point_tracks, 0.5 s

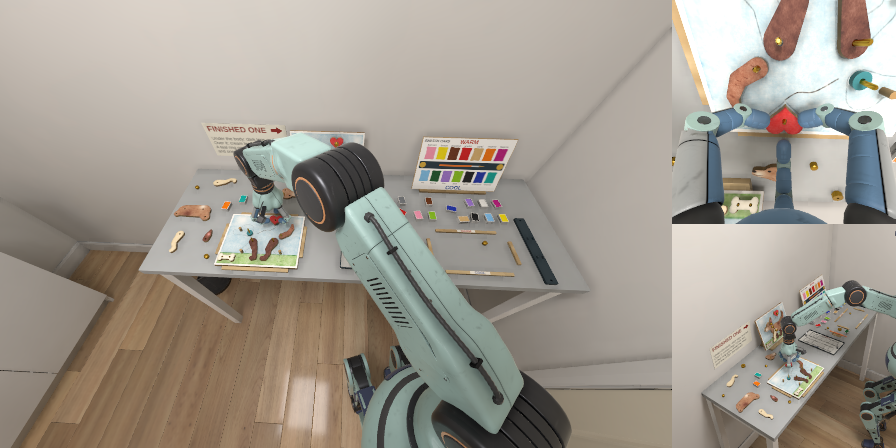R -207 -18 786, 0 58 81, -86 -41 29, 35, tips 0 -25 132, 22 12 133, -22 13 133. Base. Camera 665, 0 -58 -81
0: (265.8, 193.5, 0.689)
1: (280.8, 220.9, 0.778)
2: (268.1, 214.4, 0.794)
3: (0.000, -0.025, 0.132)
4: (0.022, 0.012, 0.133)
5: (-0.022, 0.013, 0.133)
base: (0.000, 0.000, 0.000)

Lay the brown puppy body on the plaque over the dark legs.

0: (262.0, 182.8, 0.652)
1: (278.2, 212.8, 0.742)
2: (264.9, 206.2, 0.758)
5: (-0.023, 0.012, 0.133)
